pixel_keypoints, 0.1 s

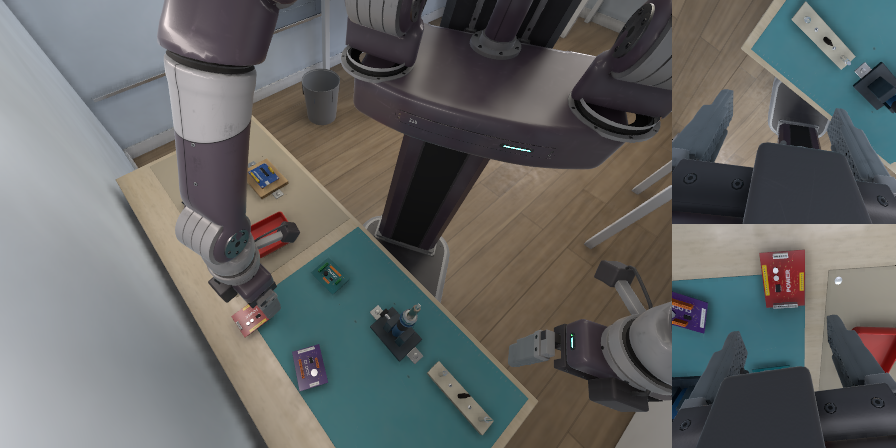R -143 123 544, -1 52 85, -72 -59 35, 80. L 298 197 411, -1 52 85, -94 -31 17, 94. Base. Camera 634, 2 -52 -85

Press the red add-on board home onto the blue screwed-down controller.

R394584550427650538398590541 L793696500 B500500500
